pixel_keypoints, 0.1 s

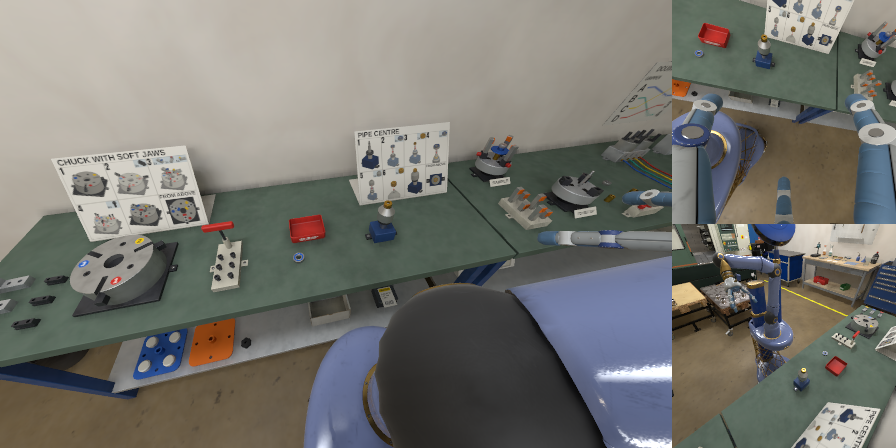R 358 30 294, -8 8 99, 99 14 7, 142, tips 0 -82 147, 71 41 147, -71 41 147. Base. Head -5 47. Camera 667, 0 -68 -73

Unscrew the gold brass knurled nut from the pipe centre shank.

R855478812687514659770525694i500500500m500500500 B500500500
